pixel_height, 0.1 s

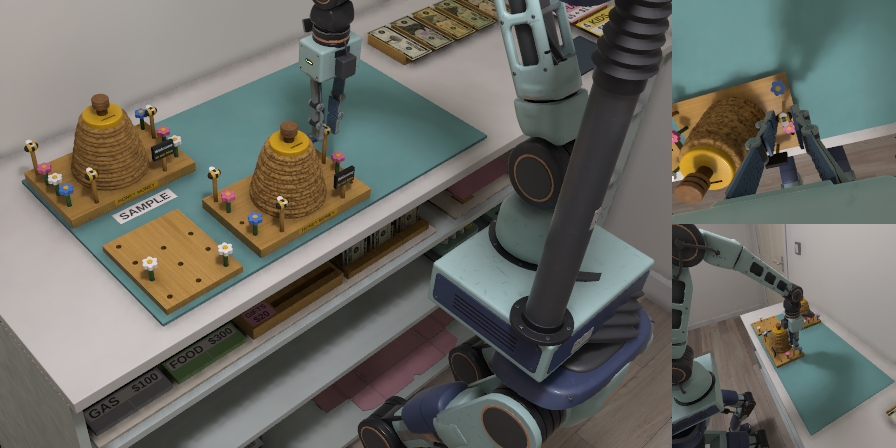R 28 904 1276, -1 100 0, 74 1 67, 24. Base. Camera 1021, 3 67 74, 100 -5 0

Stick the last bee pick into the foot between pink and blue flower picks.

R325127112500500500490 B500500500
